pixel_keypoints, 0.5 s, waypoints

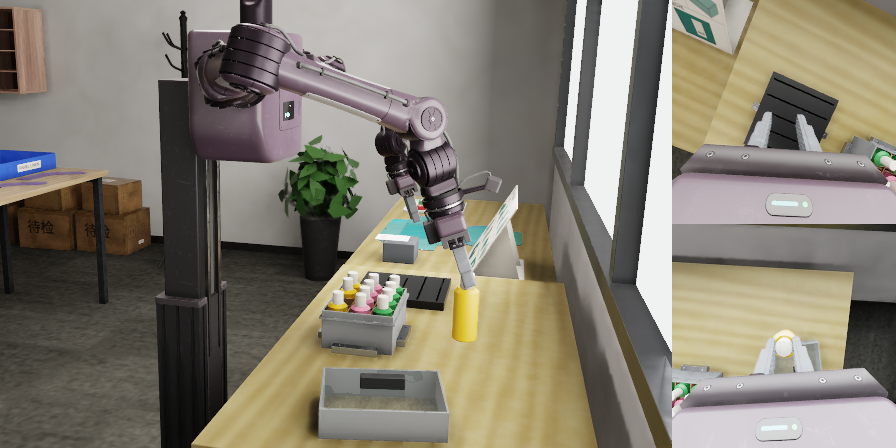R 225 91 1251, 32 93 18, -9 22 -97, 23. L 210 -22 1956, 32 92 23, 9 22 -97, 35. Base. Camera 624, 2 -97 -23

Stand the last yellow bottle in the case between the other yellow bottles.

R546452621564534619567542626 L564424500 B500500500
